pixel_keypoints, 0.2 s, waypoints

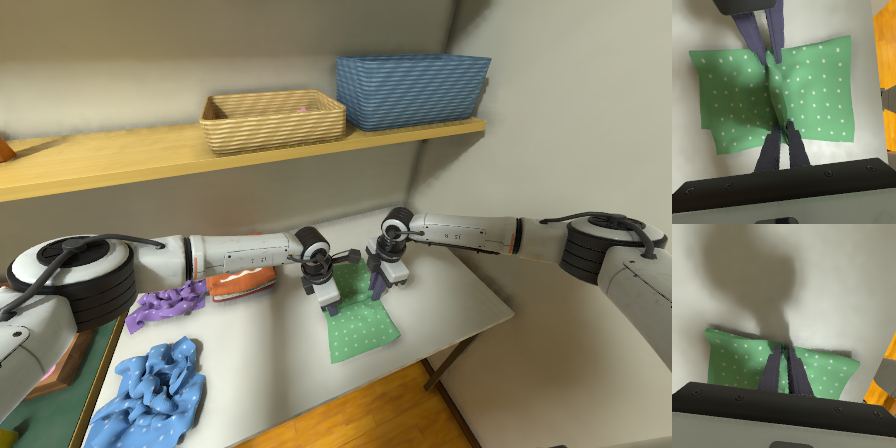R 111 202 652, -10 78 62, 33 61 -72, 13. L -11 231 615, 15 73 67, 33 60 -73, 13. Base. Head -12 40. Camera 1378, 0 -77 -64

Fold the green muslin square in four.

R546563504535598498539609508 L487589504496631508493619498 B500500500
